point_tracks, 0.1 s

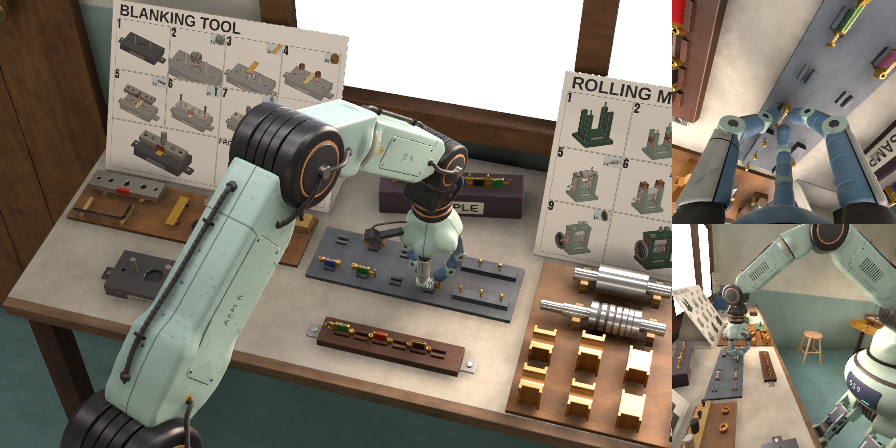R 147 81 1746, 4 69 73, 30 -70 65, 12, tips 0 -13 147, 12 7 147, -12 7 146. Camera 2171, -5 -68 -73
0: (430.4, 222.1, 1.659)
1: (426.5, 282.5, 1.736)
2: (431.5, 267.5, 1.757)
3: (0.000, -0.013, 0.147)
4: (0.012, 0.007, 0.147)
5: (-0.012, 0.007, 0.146)

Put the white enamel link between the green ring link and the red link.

0: (430.3, 225.3, 1.664)
1: (427.1, 283.3, 1.744)
2: (430.7, 272.5, 1.759)
3: (0.000, -0.009, 0.146)
4: (0.008, 0.004, 0.147)
5: (-0.009, 0.005, 0.146)
